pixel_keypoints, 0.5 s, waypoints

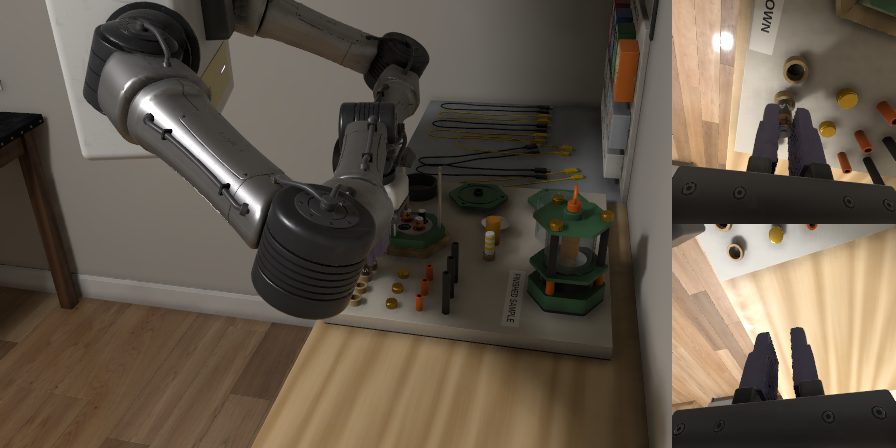R 52 26 1073, 5 87 49, 93 14 -35, 16. L 48 50 1256, 6 87 48, 98 5 -20, 13. Base. Camera 728, -6 -87 -48

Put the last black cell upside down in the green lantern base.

R537401474526475513555495506 L537389488540493485528491482 B500500500
